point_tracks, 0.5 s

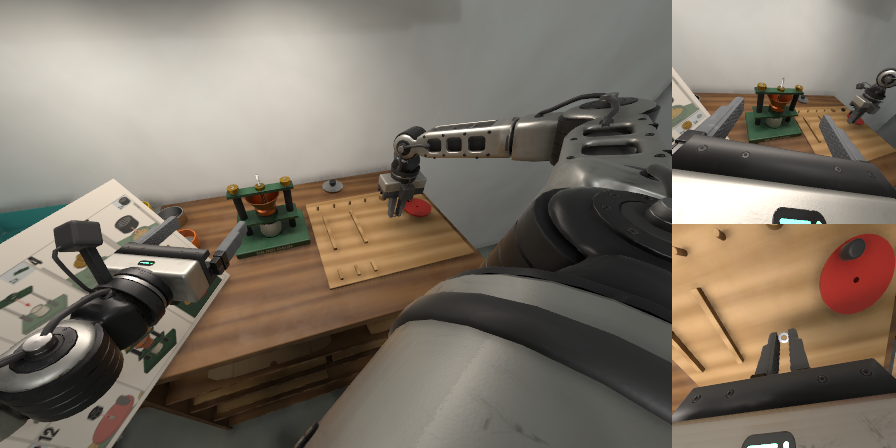R 171 -35 669, 0 72 70, 98 -15 15, 14. L -208 6 367, 10 -56 82, 99 7 -8, 106. Base. Head -44 44. Camera 500, 0 -72 -69
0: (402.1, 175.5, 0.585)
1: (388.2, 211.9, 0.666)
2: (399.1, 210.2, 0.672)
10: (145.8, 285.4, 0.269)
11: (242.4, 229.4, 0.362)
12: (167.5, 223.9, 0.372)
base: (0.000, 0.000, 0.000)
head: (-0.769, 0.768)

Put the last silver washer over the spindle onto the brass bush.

0: (364.6, 152.5, 0.531)
1: (357.3, 195.2, 0.612)
2: (363.8, 193.3, 0.618)
10: (146.0, 285.4, 0.269)
11: (242.5, 229.5, 0.363)
12: (167.7, 223.9, 0.373)
